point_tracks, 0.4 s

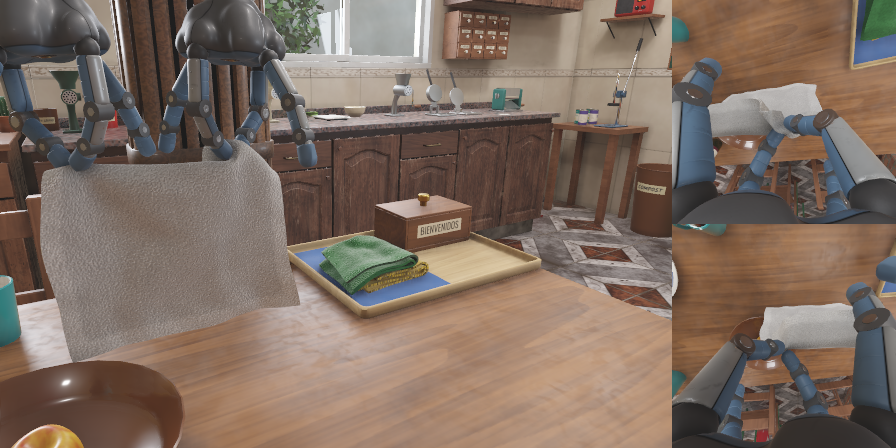R -293 -72 518, 12 96 26, 94 -2 -35, 1, tips 0 -12 175, 116 0 177, -1 9 174, -115 0 177. L -136 -98 602, -5 98 21, 47 -16 87, 4, tips 0 13 176, 116 0 177, 1 -10 174, -116 0 177. Base. Camera 389, 0 -95 -30
0: (42.0, 44.6, 0.486)
1: (65.4, 159.2, 0.522)
2: (79.3, 158.0, 0.514)
3: (0.000, -0.012, 0.175)
4: (0.116, 0.000, 0.177)
5: (-0.001, 0.009, 0.174)
6: (-0.115, 0.000, 0.177)
10: (230.3, 50.0, 0.577)
11: (235.8, 147.5, 0.612)
12: (223.5, 147.8, 0.592)
13: (0.000, 0.013, 0.176)
14: (0.116, 0.000, 0.177)
15: (0.001, -0.010, 0.174)
16: (-0.116, 0.000, 0.177)
base: (0.000, 0.000, 0.000)

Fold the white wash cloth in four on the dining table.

0: (49.0, 87.3, 0.508)
1: (72.1, 194.5, 0.543)
2: (85.1, 193.6, 0.537)
3: (0.000, -0.006, 0.172)
4: (0.117, 0.000, 0.177)
5: (0.000, 0.001, 0.169)
6: (-0.116, 0.000, 0.177)
10: (230.1, 85.8, 0.604)
11: (233.8, 177.5, 0.636)
12: (224.0, 178.4, 0.619)
13: (0.000, 0.008, 0.172)
14: (0.116, 0.000, 0.176)
15: (0.000, -0.002, 0.169)
16: (-0.116, 0.000, 0.176)
